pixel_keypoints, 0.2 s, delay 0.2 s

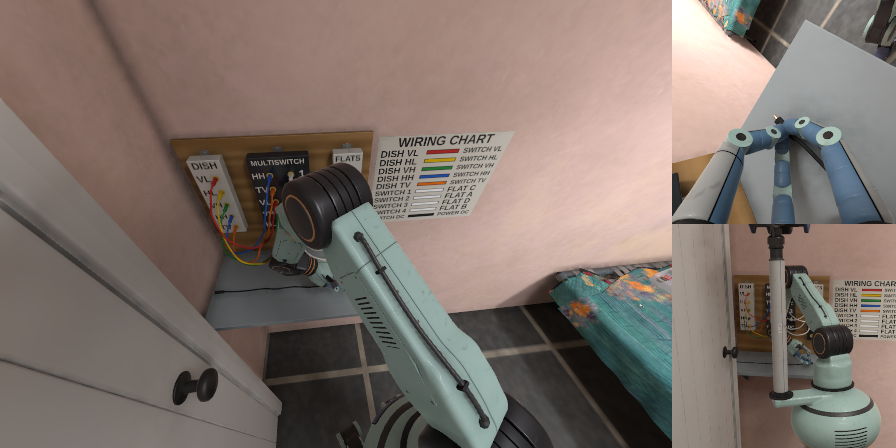R 29 191 776, 69 40 60, -69 61 39, 0, tips 0 -2 143, 9 2 146, -9 2 146. Base. Head -25 43. Camera 1544, 0 -73 -69

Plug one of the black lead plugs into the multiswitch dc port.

R497584415525581440513598451t500523482i464482466m536482467 B500500500
